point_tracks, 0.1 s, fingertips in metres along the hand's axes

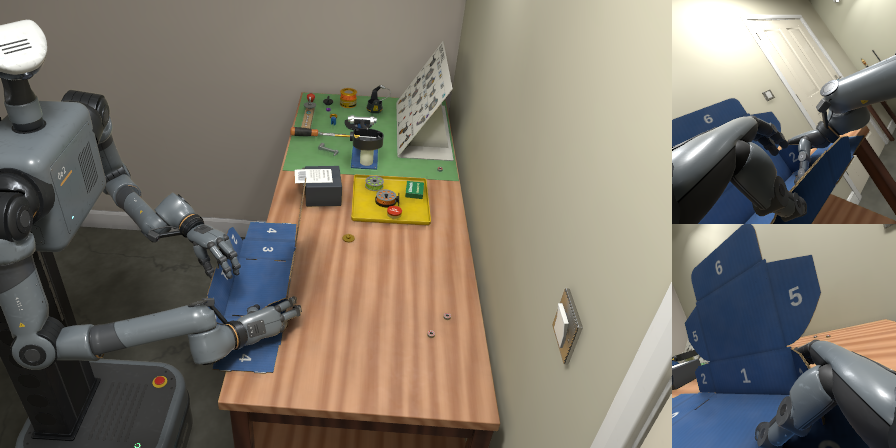R -148 205 1489, 18 -13 97, 96 -18 -20, 81, tips 23 -2 122, 28 94 125, 6 95 125, -13 41 66. L -279 123 1488, 41 91 10, -65 21 73, 70, tips 16 -3 124, 27 -89 125, 6 -90 124, -13 -40 67. Base. Camera 1893, 3 -80 -61
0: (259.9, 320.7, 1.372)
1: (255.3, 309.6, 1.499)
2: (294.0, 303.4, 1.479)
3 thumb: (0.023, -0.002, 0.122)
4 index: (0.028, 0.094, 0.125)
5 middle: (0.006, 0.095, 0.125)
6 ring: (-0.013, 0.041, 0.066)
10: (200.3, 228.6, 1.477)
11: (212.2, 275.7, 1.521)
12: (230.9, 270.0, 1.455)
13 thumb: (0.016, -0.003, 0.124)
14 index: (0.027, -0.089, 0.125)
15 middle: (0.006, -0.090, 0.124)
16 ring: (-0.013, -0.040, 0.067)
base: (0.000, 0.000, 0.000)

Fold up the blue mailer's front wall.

0: (259.7, 323.9, 1.380)
1: (253.5, 314.7, 1.508)
2: (295.3, 306.8, 1.487)
3 thumb: (0.001, -0.012, 0.117)
10: (215.7, 226.2, 1.471)
11: (228.8, 273.0, 1.510)
12: (244.9, 268.3, 1.455)
13 thumb: (0.014, -0.009, 0.124)
15 middle: (0.006, -0.089, 0.125)
